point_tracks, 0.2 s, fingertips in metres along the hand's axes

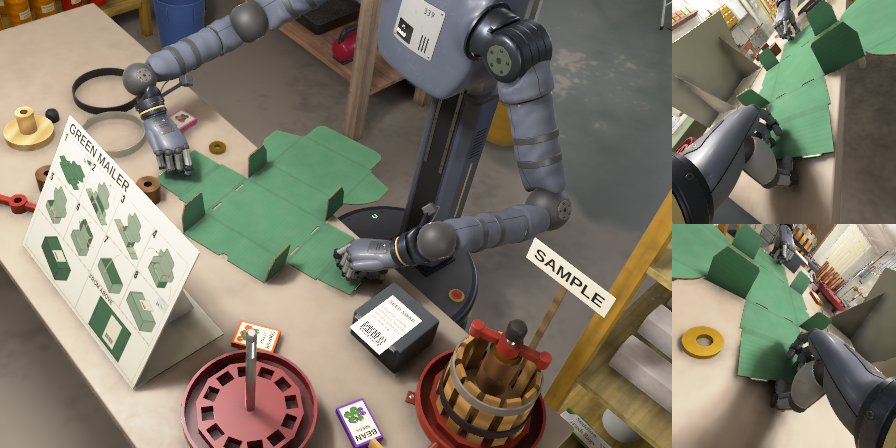R -356 -119 1634, 1 79 62, 60 49 -63, 21, tips 16 21 106, 17 71 107, 6 43 74, -10 40 66, -21 39 60. L 39 104 1478, -28 62 73, 93 36 5, 23, tips 16 -19 106, 17 -71 107, 6 -43 74, -10 -40 66, -22 -39 60. Base. Camera 1140, 10 -68 -73
0: (171.2, 125.3, 1.559)
1: (175.0, 167.0, 1.647)
2: (183.2, 175.1, 1.620)
3 thumb: (0.016, 0.021, 0.106)
4 index: (0.017, 0.071, 0.107)
5 middle: (0.006, 0.043, 0.074)
6 ring: (-0.010, 0.040, 0.066)
7 little: (-0.021, 0.039, 0.060)
10: (372.5, 238.2, 1.390)
11: (363.6, 277.2, 1.479)
12: (344.4, 269.7, 1.477)
13 thumb: (0.016, -0.019, 0.106)
14 index: (0.017, -0.071, 0.107)
15 middle: (0.006, -0.043, 0.074)
16 ring: (-0.010, -0.040, 0.066)
17 little: (-0.022, -0.039, 0.060)
base: (0.000, 0.000, 0.000)

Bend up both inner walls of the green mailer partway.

0: (170.3, 121.1, 1.552)
1: (175.9, 165.2, 1.634)
2: (182.4, 171.0, 1.612)
3 thumb: (0.017, 0.028, 0.105)
4 index: (0.018, 0.063, 0.105)
5 middle: (0.006, 0.043, 0.071)
6 ring: (-0.010, 0.040, 0.063)
7 little: (-0.020, 0.039, 0.057)
10: (374.0, 235.0, 1.384)
11: (361.1, 272.7, 1.473)
12: (345.9, 266.4, 1.470)
13 thumb: (0.016, -0.026, 0.105)
14 index: (0.018, -0.063, 0.105)
15 middle: (0.006, -0.043, 0.071)
16 ring: (-0.010, -0.040, 0.063)
17 little: (-0.021, -0.039, 0.057)
